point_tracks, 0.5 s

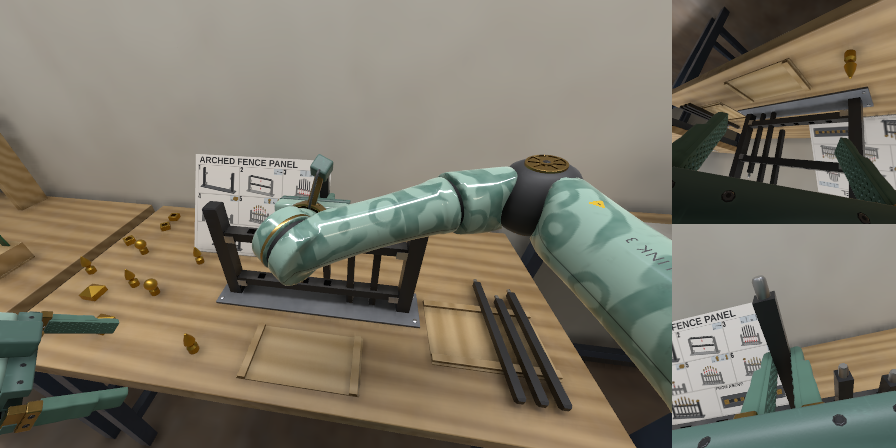R -22 -47 506, 14 -35 93, 99 8 -12, 15. L -299 177 350, 56 31 76, -62 -46 64, 110. Base. Head -14 36. Camera 562, 0 -81 -58
0: (309.1, 219.6, 0.395)
1: (314.4, 197.7, 0.508)
2: (332.6, 199.0, 0.504)
10: (-41.9, 366.2, 0.258)
11: (105.2, 322.9, 0.391)
12: (111.9, 400.9, 0.308)
base: (0.000, 0.000, 0.000)
head: (-0.250, 0.620)

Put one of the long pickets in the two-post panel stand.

0: (311.7, 253.8, 0.434)
1: (319.7, 226.8, 0.547)
2: (329.4, 227.6, 0.544)
10: (-42.4, 366.4, 0.258)
11: (105.0, 323.0, 0.391)
12: (111.7, 401.1, 0.308)
